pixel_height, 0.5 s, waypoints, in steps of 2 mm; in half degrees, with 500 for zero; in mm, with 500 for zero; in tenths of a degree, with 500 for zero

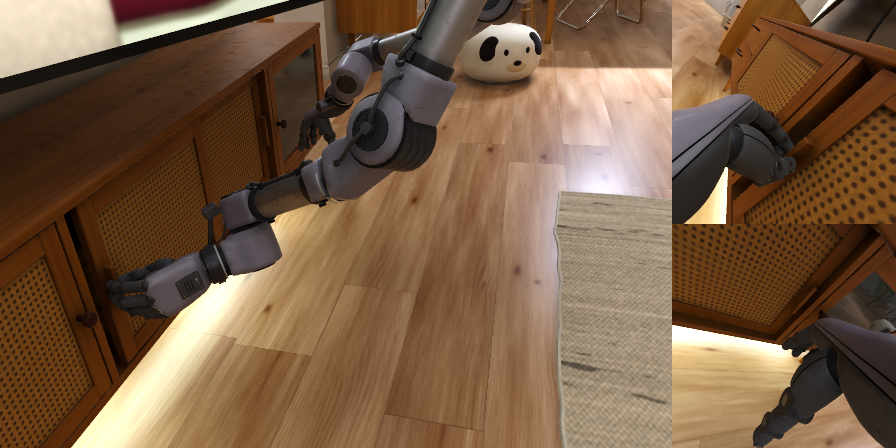R -74 543 1284, 0 100 0, -69 0 73, 96, tips 15 -12 123, 26 105 124, 5 106 125, -16 106 122, -40 102 103. L -380 524 751, -94 21 27, 28 1 96, 5, tips 15 -38 124, 21 -58 126, 5 -58 126, -11 -54 122, -29 -51 109. Base. Camera 895, -3 50 86, 100 7 0

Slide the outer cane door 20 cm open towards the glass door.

R320149177500500500500 L160242185502502499495t502486495i499512495m500507497r500504498l500500500 B500499500
